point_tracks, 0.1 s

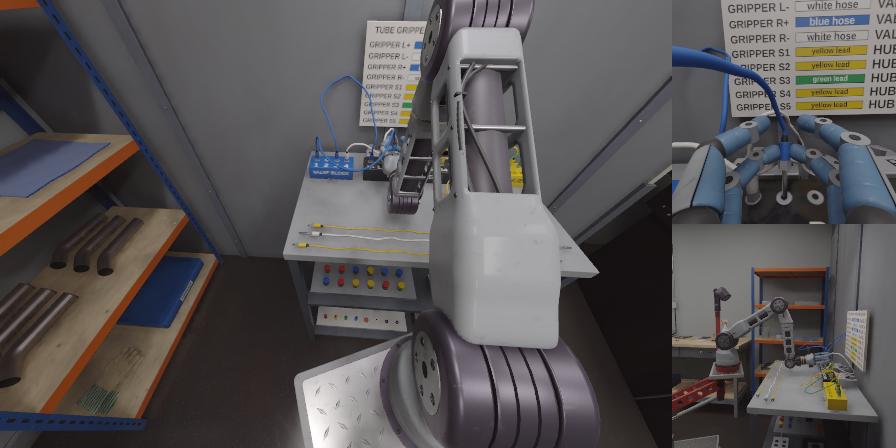R 202 -274 771, 6 -84 54, 100 4 -4, 29, tips 18 -22 146, 18 22 146, -18 13 143, -18 -12 143. Camera 501, 0 -68 -74
0: (396.8, 167.8, 0.706)
1: (386.4, 143.1, 0.772)
2: (400.7, 143.5, 0.770)
3: (0.018, -0.022, 0.146)
4: (0.018, 0.022, 0.146)
5: (-0.018, 0.013, 0.143)
6: (-0.018, -0.012, 0.143)

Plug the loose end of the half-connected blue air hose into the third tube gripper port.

0: (395.8, 168.0, 0.712)
1: (385.7, 143.5, 0.778)
2: (400.0, 143.9, 0.776)
4: (0.018, 0.022, 0.147)
5: (-0.018, -0.002, 0.136)
6: (-0.018, 0.002, 0.135)
